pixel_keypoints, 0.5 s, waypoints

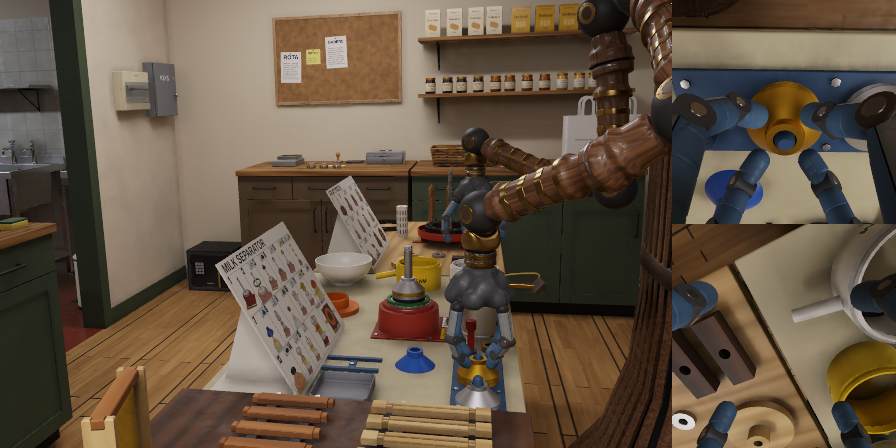R 420 33 1960, 4 98 19, -99 6 -14, 148, tips 0 -84 179, 84 0 179, 0 84 179, -83 0 179. L 277 255 1262, 3 98 19, 55 15 -82, 46, tips 0 33 179, 33 0 179, 0 -32 178, -33 0 179. Base. Camera 1337, -3 -98 -19

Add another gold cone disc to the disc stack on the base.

R637456501664512501608518500t500500500i500500500m500500500r500500500 L641605500650699506631688495t500491500i492500500m500507500r508500500 B500500500
